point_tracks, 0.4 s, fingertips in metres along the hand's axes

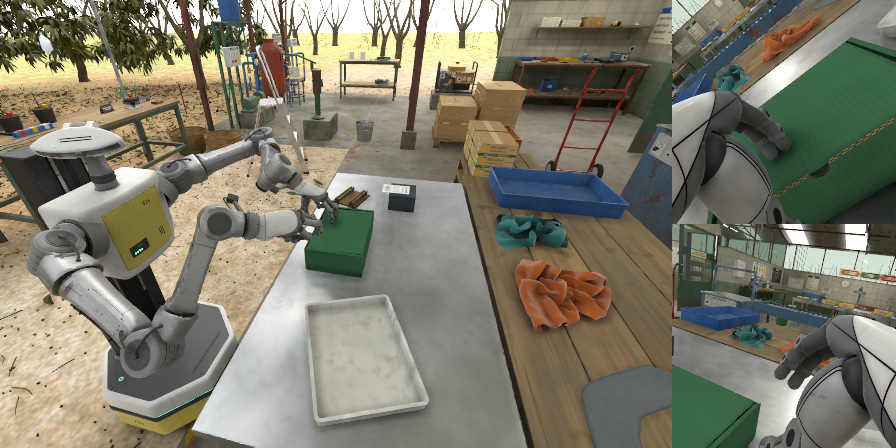R -84 26 820, 40 39 83, 90 -34 -27, 56, tips 13 15 134, 26 87 136, 7 86 136, -11 44 71. L -57 -16 1106, 18 84 50, -96 3 29, 71, tips 11 -7 134, 25 -95 135, 7 -95 135, -11 -43 71. Base. Camera 679, -1 -84 -55
0: (278.7, 214.0, 0.720)
1: (291.3, 237.4, 0.830)
2: (316.0, 228.1, 0.809)
3 thumb: (0.013, 0.015, 0.134)
4 index: (0.026, 0.087, 0.136)
5 middle: (0.007, 0.086, 0.136)
6 ring: (-0.011, 0.044, 0.071)
10: (311.8, 188.4, 1.045)
11: (307.4, 219.0, 1.119)
12: (331.3, 218.0, 1.092)
13 thumb: (0.011, -0.007, 0.134)
14 index: (0.025, -0.095, 0.135)
15 middle: (0.007, -0.095, 0.135)
16 ring: (-0.011, -0.043, 0.071)
base: (0.000, 0.000, 0.000)

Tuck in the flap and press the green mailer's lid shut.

0: (278.9, 214.0, 0.721)
1: (291.3, 237.4, 0.830)
2: (316.2, 228.1, 0.809)
5 middle: (0.007, 0.087, 0.136)
10: (313.2, 179.7, 1.038)
11: (309.5, 211.0, 1.110)
12: (331.6, 210.0, 1.086)
13 thumb: (0.012, -0.012, 0.134)
14 index: (0.025, -0.089, 0.135)
15 middle: (0.007, -0.089, 0.135)
